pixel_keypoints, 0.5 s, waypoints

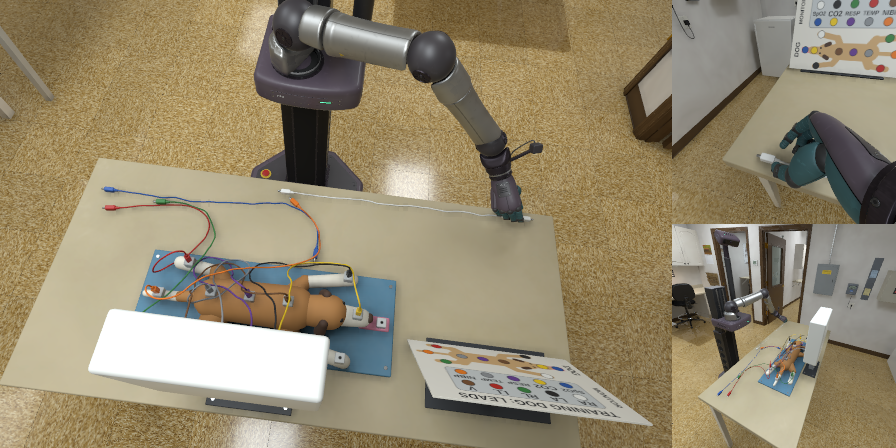R 526 -32 1206, 57 42 71, -11 89 -44, 12, tips 15 27 124, 15 66 125, 6 44 74, -10 40 66, -21 39 59. Base. Camera 1079, 5 -44 -90

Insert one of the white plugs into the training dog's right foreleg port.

R672460522683479522684498519t500500500i500500500m500500500r500500500l500500500
